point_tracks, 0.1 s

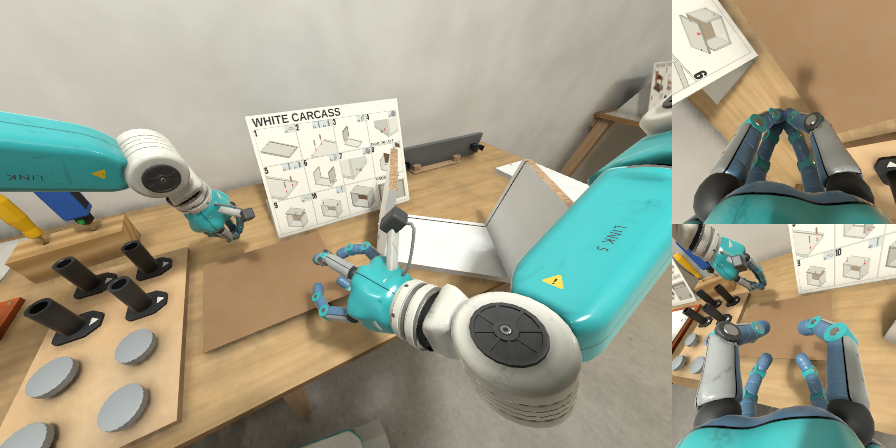R -6 69 328, -62 -12 78, 56 63 54, 45, tips 0 -29 123, 29 0 123, 0 29 123, -29 0 123. L -222 16 486, 9 45 89, 50 75 -43, 3, tips 0 8 125, 7 0 125, 0 -8 125, -7 0 125. Base. Head -15 42. Camera 427, 0 -74 -67
0: (400.5, 303.2, 0.234)
1: (318.0, 258.3, 0.310)
2: (343.1, 281.3, 0.345)
3: (0.000, -0.029, 0.123)
4: (0.029, 0.000, 0.123)
5: (0.000, 0.029, 0.123)
6: (-0.029, 0.000, 0.123)
10: (197.4, 200.9, 0.379)
11: (234.3, 234.4, 0.481)
12: (231.1, 226.4, 0.491)
13: (0.000, 0.008, 0.125)
14: (0.007, 0.000, 0.125)
15: (0.000, -0.008, 0.125)
16: (-0.007, 0.000, 0.125)
base: (0.000, 0.000, 0.000)
head: (-0.261, 0.733)

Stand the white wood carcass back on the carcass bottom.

0: (386.7, 347.1, 0.251)
1: (304.3, 295.4, 0.313)
2: (331.1, 305.6, 0.357)
10: (197.4, 200.7, 0.379)
11: (234.1, 233.8, 0.482)
12: (231.3, 226.7, 0.490)
13: (0.000, 0.002, 0.121)
14: (-0.003, 0.000, 0.120)
15: (0.000, 0.002, 0.120)
16: (0.003, 0.000, 0.120)
head: (-0.259, 0.733)
